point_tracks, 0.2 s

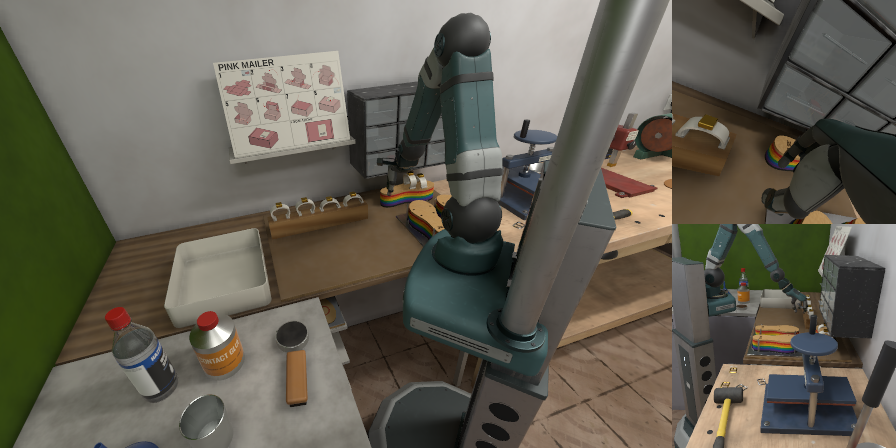R 194 -127 1163, -13 81 58, 8 -57 82, 19, tips 15 22 124, 16 70 125, 7 43 74. Base. Camera 1581, -6 -84 -54
0: (396.1, 157.8, 1.094)
1: (388.5, 190.8, 1.147)
2: (387.9, 185.7, 1.179)
3: (0.015, 0.022, 0.124)
4: (0.016, 0.070, 0.125)
5: (0.007, 0.043, 0.074)
base: (0.000, 0.000, 0.000)

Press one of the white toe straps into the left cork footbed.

0: (375.4, 154.7, 1.104)
1: (371.3, 187.7, 1.157)
2: (369.7, 183.9, 1.182)
3: (0.015, 0.030, 0.123)
4: (0.016, 0.062, 0.123)
5: (0.007, 0.043, 0.072)
